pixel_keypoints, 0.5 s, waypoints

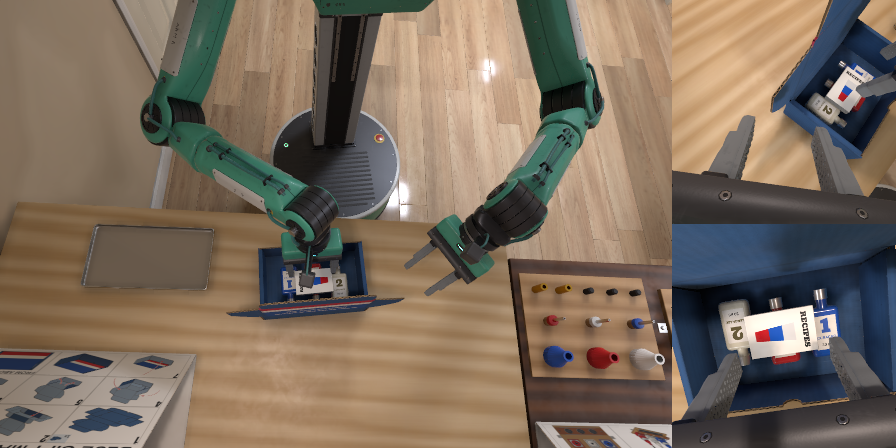R -50 94 828, -4 54 84, -99 9 -11, 78. L 161 98 737, -59 59 56, -57 -79 23, 50. Base. Camera 1791, 7 -33 -94

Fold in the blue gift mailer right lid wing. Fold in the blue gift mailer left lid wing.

R401499425440549418408573414 L632523499571554499595600500 B500500500
